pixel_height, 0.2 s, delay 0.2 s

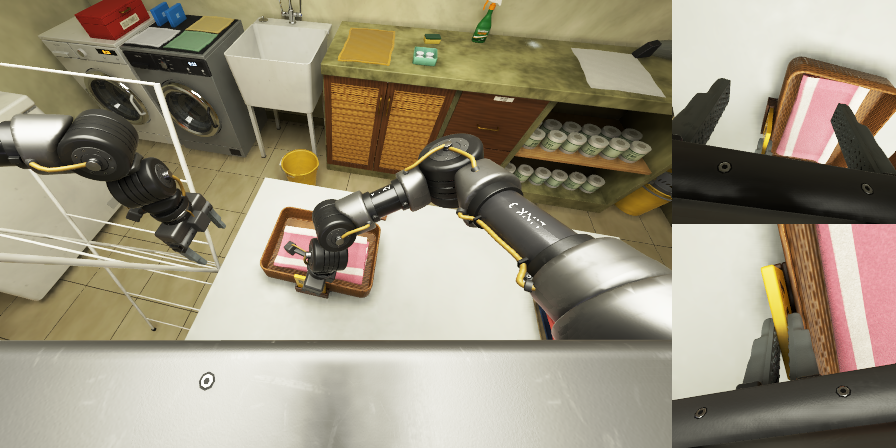R -69 680 235, -25 97 6, 24 0 97, 9. L -304 529 280, 14 99 -3, 20 0 98, 90. Base. Head 0 58. Camera 791, 0 85 53, 100 0 0

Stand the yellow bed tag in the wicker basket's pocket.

R311280103500500500498 L210241262 B500500500
